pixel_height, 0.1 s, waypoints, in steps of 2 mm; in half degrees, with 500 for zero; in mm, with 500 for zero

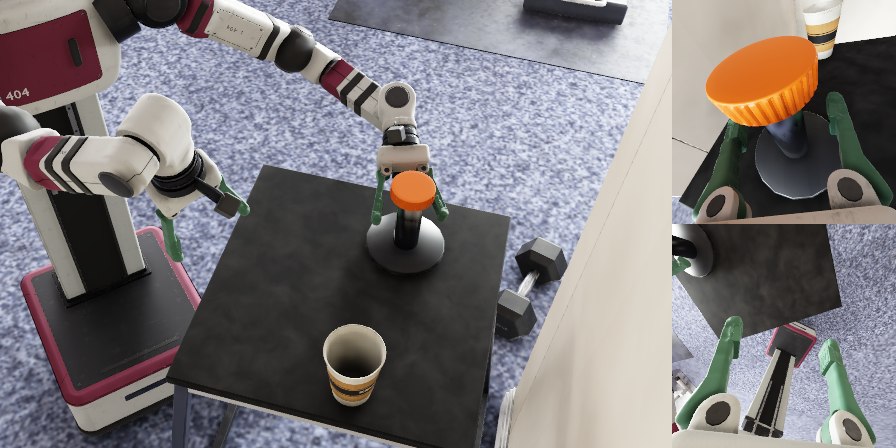R -158 828 683, 17 98 11, -78 20 -60, 96. L 148 993 853, 9 35 -93, -100 0 -9, 97. Camera 1857, 2 77 64, 100 -2 0

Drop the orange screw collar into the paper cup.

R206227514500501500500 L410204446522500502500
